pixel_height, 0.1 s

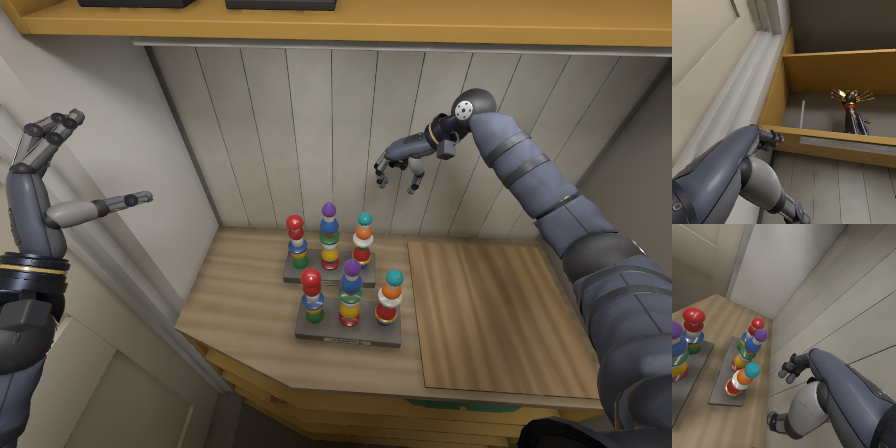R 141 453 541, 0 100 0, -90 0 44, 49, tips 15 15 124, 24 79 125, 6 79 125, -10 41 66, -21 40 59. L -293 234 327, 49 3 87, 48 82 -30, 96, tips 15 12 123, 21 -106 124, 4 -106 125, -13 -107 122, -28 -104 102. Camera 787, 0 73 68, 100 0 0

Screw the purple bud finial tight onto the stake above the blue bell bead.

done
